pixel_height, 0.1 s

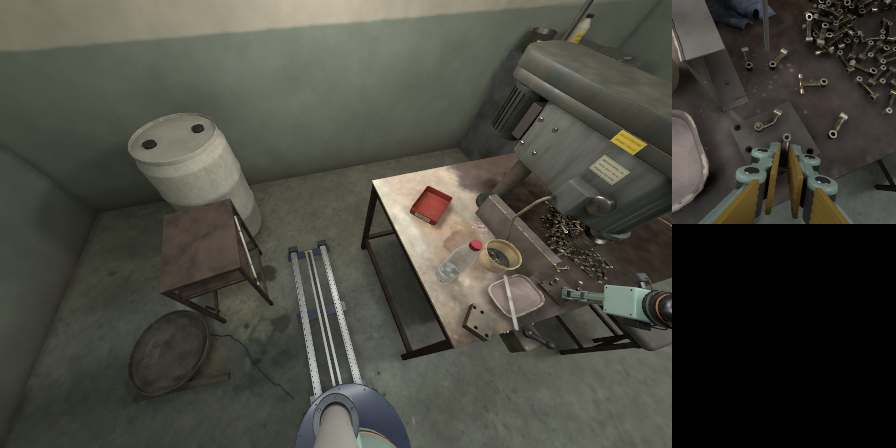R 837 797 239, 10 91 41, 97 0 -24, 10. Base. Camera 840, 0 83 56, 100 0 0

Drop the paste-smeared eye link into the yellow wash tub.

R574293055500501499490 B500500500
